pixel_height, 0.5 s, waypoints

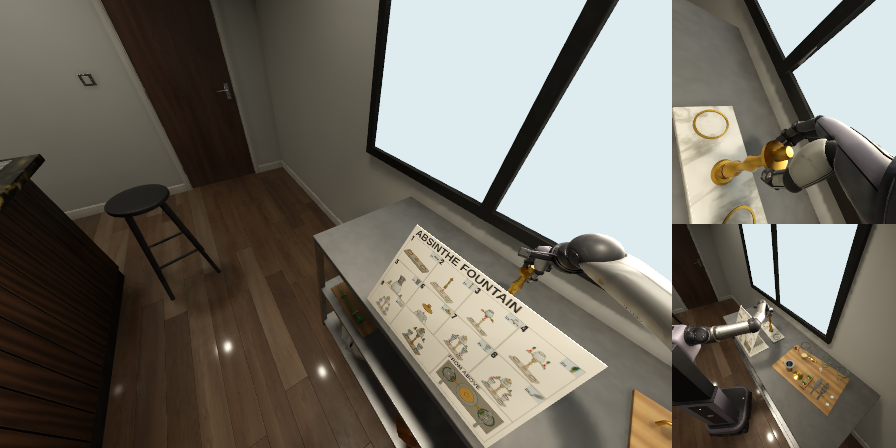R 508 483 362, 0 100 0, 54 0 84, 35, tips 12 15 104, 20 63 105, 5 63 106, -8 34 55. Base. Head 0 41. Camera 688, 0 65 76, 100 0 0

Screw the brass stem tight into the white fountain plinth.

R529271205500620500481t506539484i497478494m499479491r500500496 B500500500
